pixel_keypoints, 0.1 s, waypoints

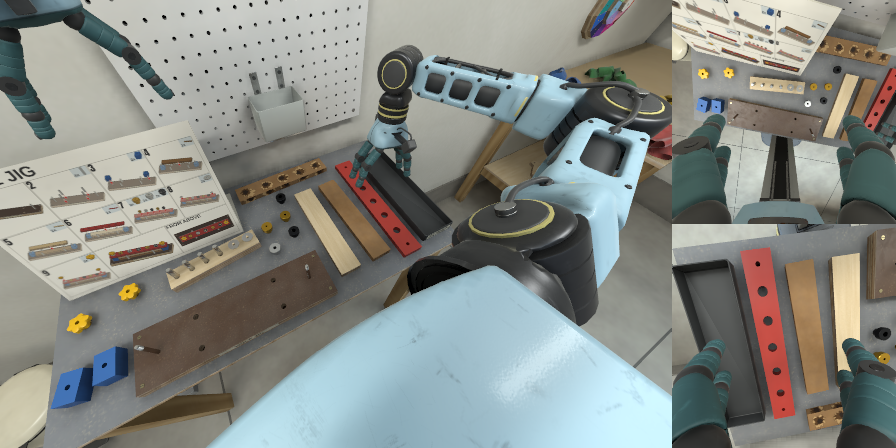R 110 -127 590, -3 68 73, -93 24 -26, 112, tips 19 -66 131, 19 66 131, -19 66 131, -19 -66 131. L -288 -153 296, 0 57 82, 76 -53 37, 112, tips 19 66 131, 19 -66 131, -19 -66 131, -19 66 131. Base. Camera 576, 0 -57 -82

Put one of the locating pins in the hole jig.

R525379545541425556499451553t500500500i500500500m500500500r500500500 L152118495323289497203344497 B500499500
